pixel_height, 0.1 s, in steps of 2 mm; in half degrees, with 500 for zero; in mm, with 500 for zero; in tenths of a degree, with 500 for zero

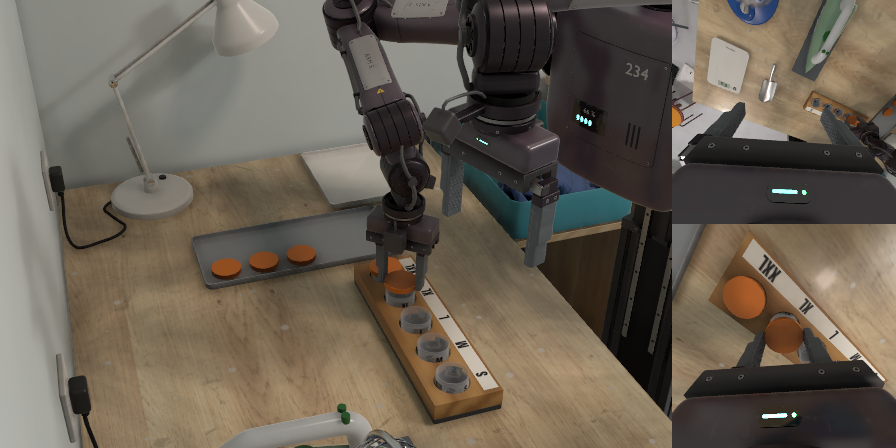R 98 892 1239, 0 100 0, 91 0 -42, 55. L 154 505 788, 0 100 0, -59 0 81, 110. Base. Camera 1774, -1 53 84, 100 1 0

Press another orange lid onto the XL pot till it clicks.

R400279438500500500492 L491226635 B500500500
